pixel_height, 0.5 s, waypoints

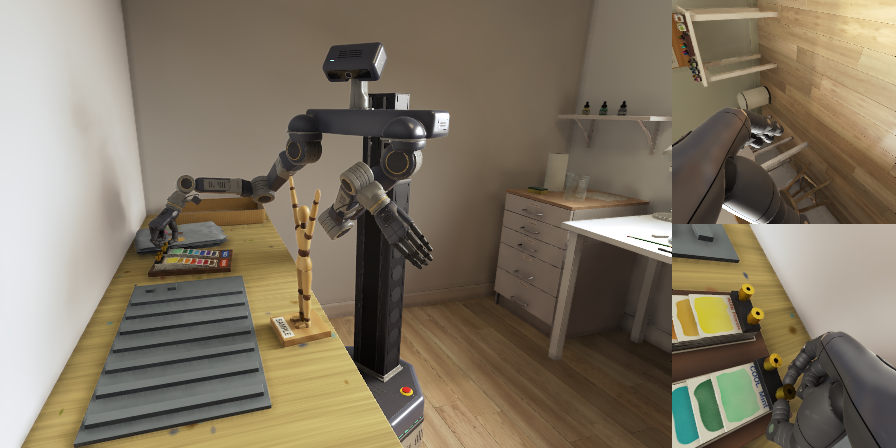R -604 483 1379, 1 100 1, -59 1 -81, 6, tips 18 32 106, 18 62 107, 7 43 74, -10 40 65, -21 39 58. L 205 347 994, 69 65 31, -15 -29 95, 96, tips 15 12 123, 21 -106 124, 4 -106 125, -13 -107 122, -28 -104 102. Base. Camera 533, 0 27 96, 100 -1 0

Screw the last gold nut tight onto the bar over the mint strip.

R165246051499549501494t502519490i504483491m500501496r500500497l500500497 L412249186500500500500 B500500500
